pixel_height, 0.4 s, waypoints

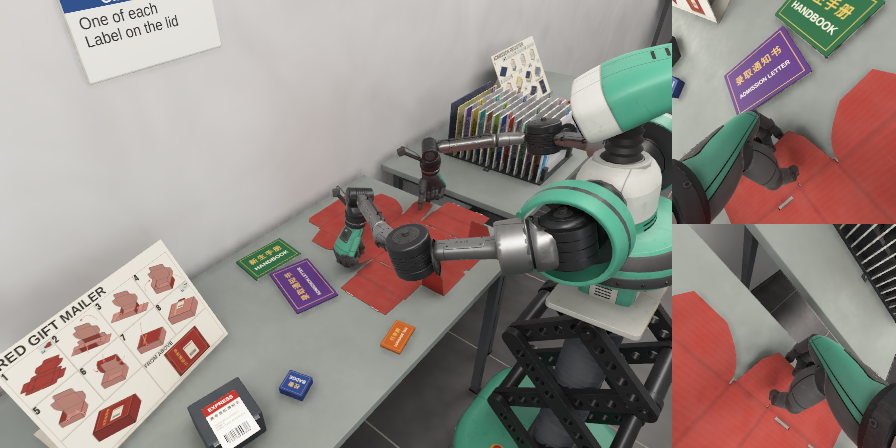R 250 901 1325, -22 90 -36, 50 43 75, 26, tips 15 18 124, 15 75 126, 6 43 74, -10 40 66, -21 40 59. L 3 902 1064, 33 91 25, 73 -41 54, 25, tips 15 -19 124, 15 -75 125, 6 -44 75, -10 -40 67, -21 -39 60. Base. Camera 930, -3 59 81, 100 6 0

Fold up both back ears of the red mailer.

R419202049500500500501t500500500i500499500m500500500r500500499l499500500 L358248048500500500499t500500500i500500500m500500500r499500500l501500500 B500500500
